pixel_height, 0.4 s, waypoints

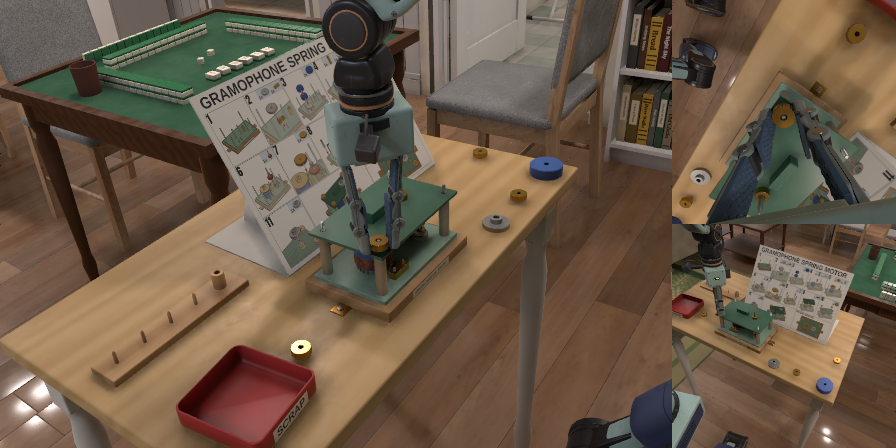R 8 488 750, 1 100 1, -98 1 -22, 26. Camera 611, -5 53 85, 100 10 0

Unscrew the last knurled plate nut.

R376236120499413499511
